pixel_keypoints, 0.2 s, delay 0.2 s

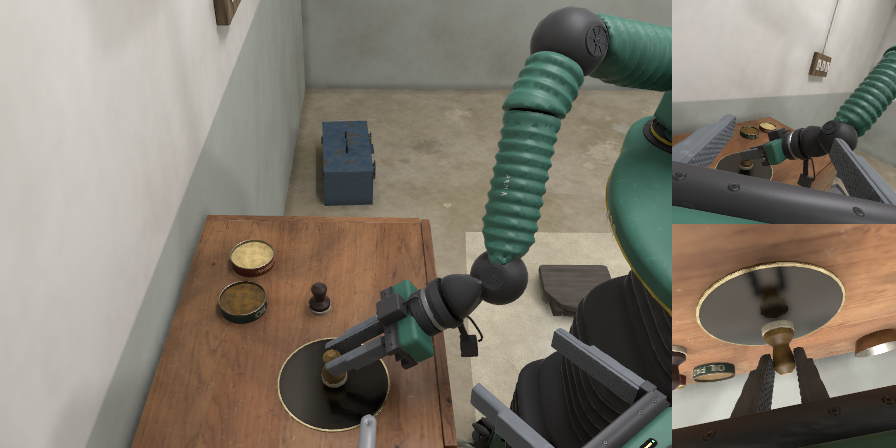R 1 192 881, -80 48 37, 2 63 -77, 25. L 193 149 622, -57 -46 68, 82 -38 44, 110. Camera 767, -1 -77 -63

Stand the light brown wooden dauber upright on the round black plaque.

R571651507499683502500716506 L793841500728673500642764500
